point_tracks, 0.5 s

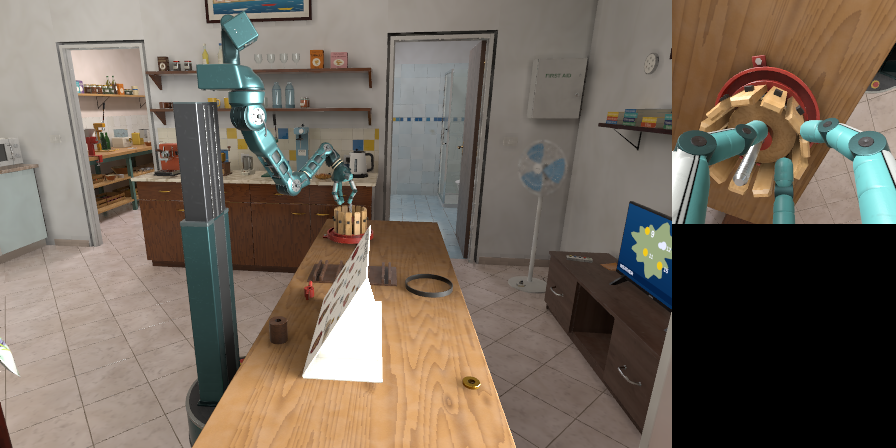R 36 -108 1932, 8 97 21, -96 2 27, 36, tips 0 -26 153, 23 13 152, -23 13 152. Base. Camera 635, 0 -96 -28
0: (340.8, 173.8, 1.906)
1: (348.6, 199.4, 1.925)
2: (336.9, 199.8, 1.940)
3: (0.000, -0.026, 0.153)
4: (0.023, 0.013, 0.152)
5: (-0.023, 0.013, 0.152)
base: (0.000, 0.000, 0.000)

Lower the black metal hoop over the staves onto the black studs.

0: (350.9, 170.4, 1.810)
1: (362.0, 195.5, 1.846)
2: (354.7, 192.7, 1.891)
